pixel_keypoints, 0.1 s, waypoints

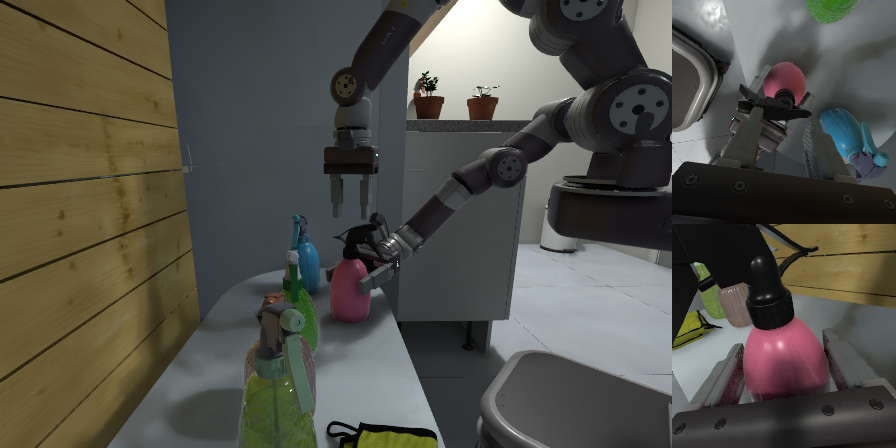R 23 112 656, -68 32 -66, -72 -15 68, 80. L 30 -24 632, 1 98 21, -94 -6 33, 45. Camera 786, 0 -98 -21

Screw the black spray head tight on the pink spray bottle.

R545548499529591502494572496 L513386502498481478530480524
